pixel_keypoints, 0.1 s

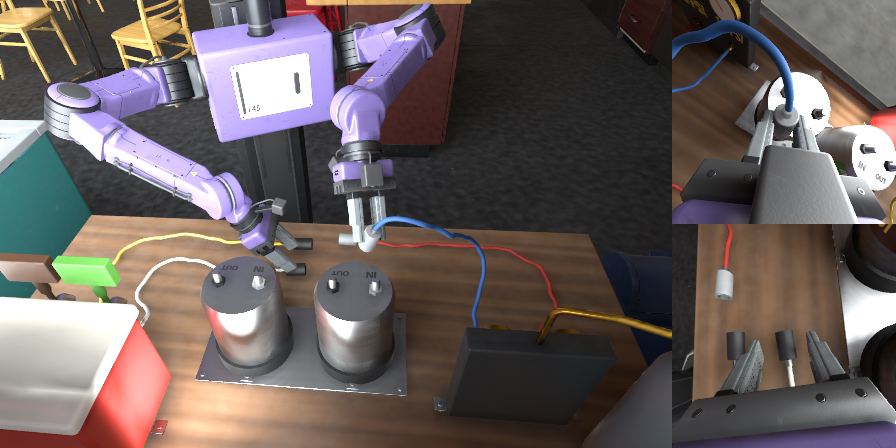R -103 68 978, 58 59 56, 0 69 -73, 56. L 56 17 749, 9 100 1, -95 9 -31, 28. Base. Camera 1543, -4 -73 -69

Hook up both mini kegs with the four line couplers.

R416496500 L528428489525535471547532460 B500500500
